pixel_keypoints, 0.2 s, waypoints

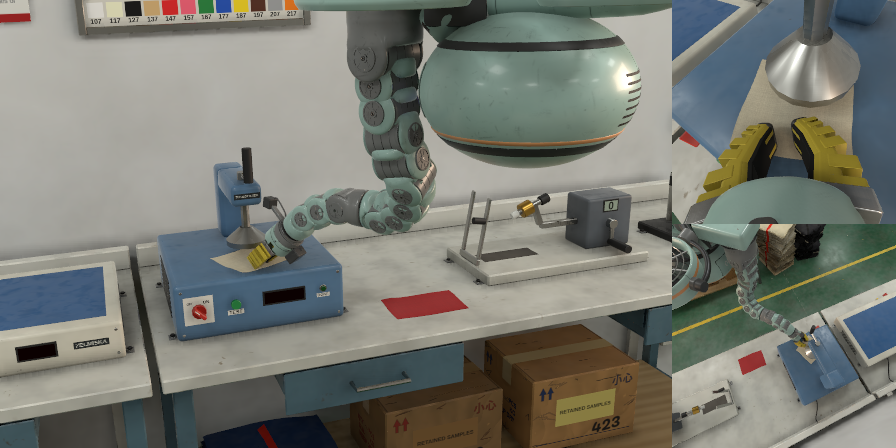R -168 75 1712, -61 51 60, 54 -29 79, 19. Camera 1520, -3 -96 -29

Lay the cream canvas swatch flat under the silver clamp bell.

R456508503421551505429544501
